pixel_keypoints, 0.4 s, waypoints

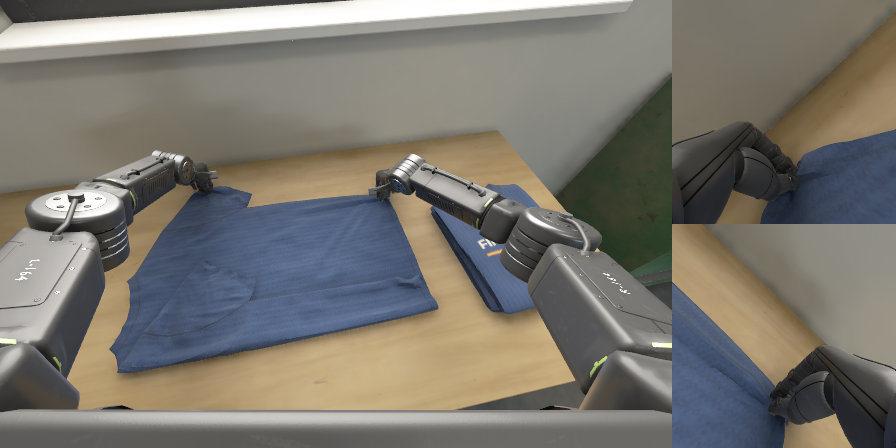R 130 -82 813, 0 58 82, -19 -80 57, 0, tips 13 31 105, 18 42 106, 5 42 106, -10 38 102, -23 40 92. L -375 -105 828, 0 58 82, 19 80 -57, 0, tips 13 -32 105, 18 -42 106, 4 -41 105, -10 -38 102, -24 -40 91. Base. Head 0 54. Camera 1429, 0 -58 -81

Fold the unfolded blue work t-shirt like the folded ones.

R552408475545457482544449482t506538477i498479489m499489494r500501500l501500500 L350393453369444462369437462t505463477i496522488m500509495r500499500l500500500
